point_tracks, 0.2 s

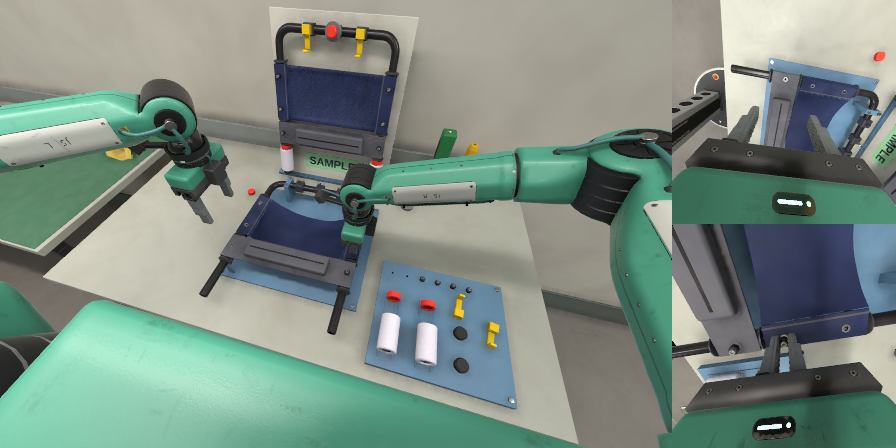R 48 58 664, 0 63 78, 26 -75 61, 14. L -257 -43 553, 0 63 78, 27 -75 61, 72. Base. Head 15 51. Camera 1452, 0 -63 -78
0: (356.4, 215.1, 0.570)
1: (351.9, 250.5, 0.654)
2: (354.7, 240.1, 0.674)
10: (192.8, 157.4, 0.459)
11: (227.7, 189.2, 0.581)
12: (204.2, 219.0, 0.525)
base: (0.000, 0.000, 0.000)
head: (0.262, 0.885)

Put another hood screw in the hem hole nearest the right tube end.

0: (356.5, 215.3, 0.571)
1: (351.4, 252.8, 0.650)
2: (355.4, 238.2, 0.679)
10: (192.8, 157.3, 0.460)
11: (227.7, 189.1, 0.581)
12: (204.3, 218.9, 0.525)
